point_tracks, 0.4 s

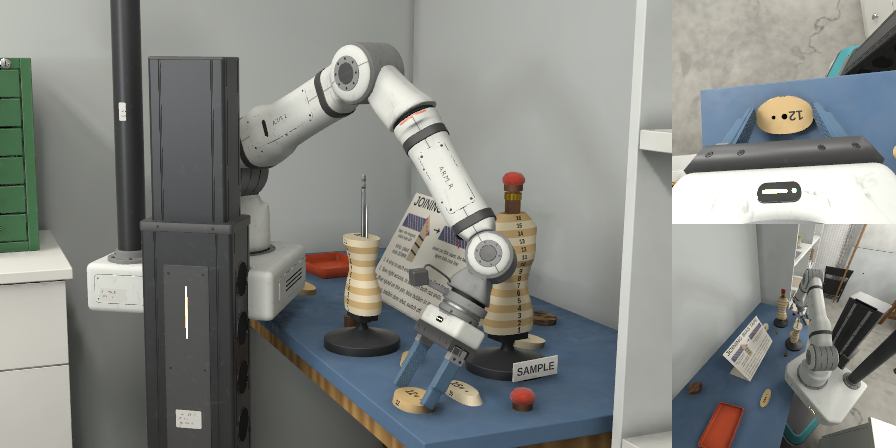R 117 243 1412, -50 86 -5, -36 -16 92, 82. Base. Camera 495, 1 -99 -17
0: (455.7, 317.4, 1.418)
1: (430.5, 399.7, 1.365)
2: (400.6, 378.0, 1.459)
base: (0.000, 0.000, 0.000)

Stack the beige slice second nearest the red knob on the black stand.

0: (443.2, 265.0, 1.414)
1: (416.1, 344.6, 1.366)
2: (389.7, 328.1, 1.451)
